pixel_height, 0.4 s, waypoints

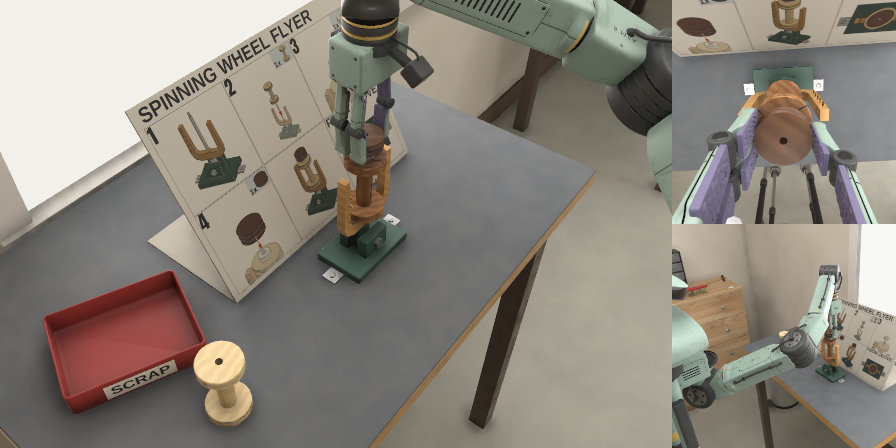R 33 545 691, 0 100 0, 68 0 73, 46. Base. Camera 763, -1 72 70, 100 1 0

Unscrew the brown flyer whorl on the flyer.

R365134218500396500493 B500500500
